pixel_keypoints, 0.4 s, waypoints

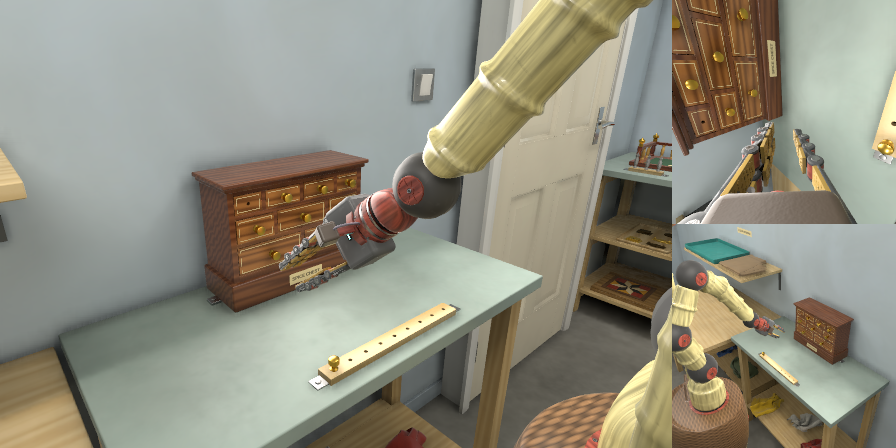R -56 78 723, -60 45 66, 43 88 -21, 30. Base. Camera 462, 0 -94 -35

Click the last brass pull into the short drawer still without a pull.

R514534449479607443498640419 B500500500
